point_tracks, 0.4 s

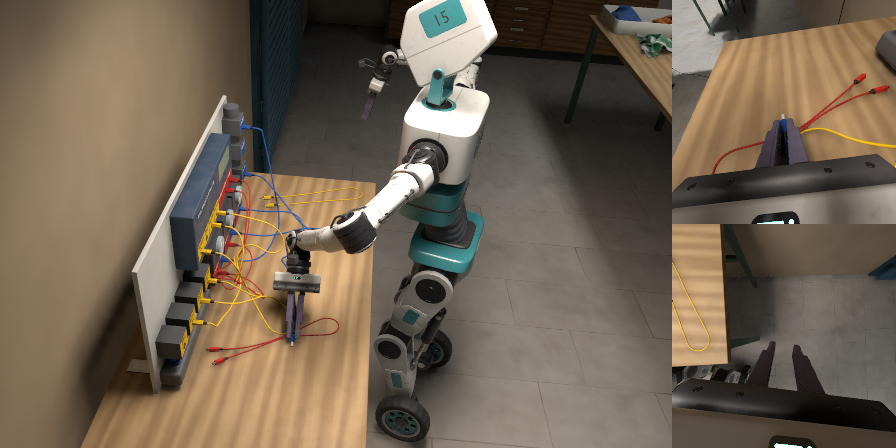R 117 -428 2416, -29 73 62, 26 -56 79, 32. L -118 302 1696, -7 98 -20, -100 -7 0, 11. Base. Camera 1274, 6 -80 -59
0: (375.1, 87.0, 2.342)
1: (363.4, 116.4, 2.396)
2: (366.4, 110.8, 2.437)
10: (295.6, 289.3, 1.720)
11: (286.3, 332.6, 1.696)
12: (297.8, 333.4, 1.696)
base: (0.000, 0.000, 0.000)

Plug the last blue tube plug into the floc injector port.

10: (295.2, 289.7, 1.720)
11: (284.5, 332.9, 1.696)
12: (298.9, 333.9, 1.696)
